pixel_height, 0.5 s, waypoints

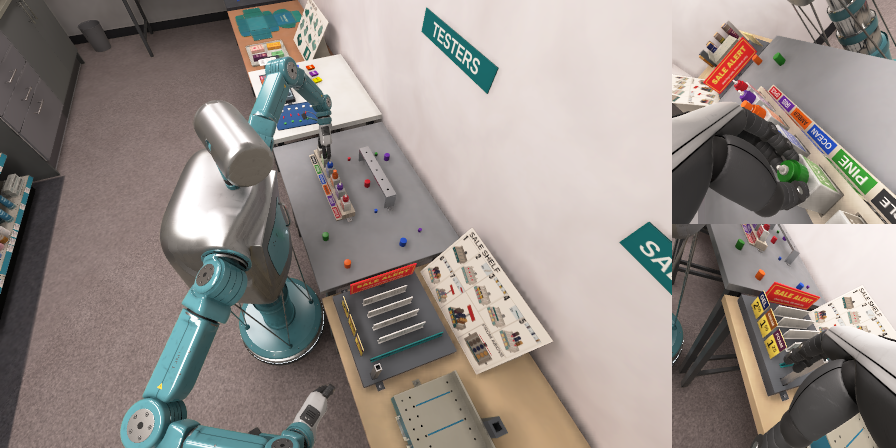R -73 926 54, 0 100 0, 54 0 84, 96, tips 15 -12 123, 21 106 124, 4 106 125. L -69 1020 1093, 0 100 0, -22 0 98, 19, tips 17 -29 124, 24 -64 125, 6 -63 125. Base. Camera 1114, -2 83 56, 100 2 0

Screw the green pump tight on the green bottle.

R313410188500500500500 L325153095500528500486t498484495i499509497m500507498 B500500500
